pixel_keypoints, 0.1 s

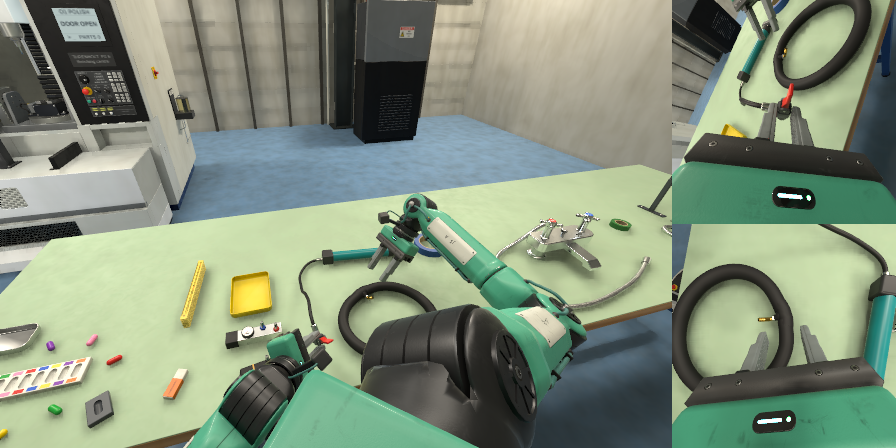R 119 133 830, -52 83 22, -49 -49 72, 46. L -41 247 610, 36 -5 93, 37 92 -9, 20. Camera 640, 0 -84 -55

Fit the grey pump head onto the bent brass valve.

R560527516545588514531567514 L450720500481682502478669498
